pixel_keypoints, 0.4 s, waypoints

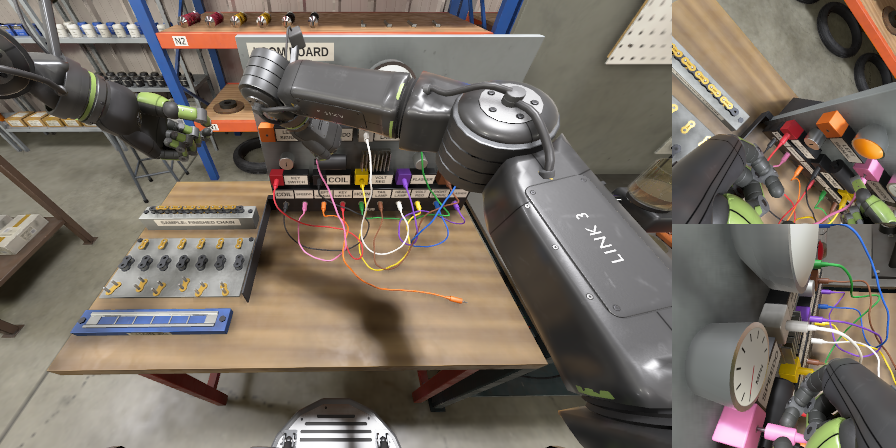R -46 -185 563, -26 2 96, 94 24 25, 1, tips 17 35 106, 18 57 108, 6 45 63, -10 43 55, -23 42 50. L -200 -155 404, 90 5 43, 43 -7 -90, 11, tips 17 -28 106, 17 -65 108, 6 -43 74, -10 -40 67, -21 -39 59. Base. Head 0 47. Camera 547, 0 -68 -73

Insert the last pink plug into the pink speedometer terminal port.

R491345504477376504483379501t502515492i504485491m500500500r500500500l500500500 L286332502378352496378365507t499500500i500500500m500500500l500500500 B500500500 E501500
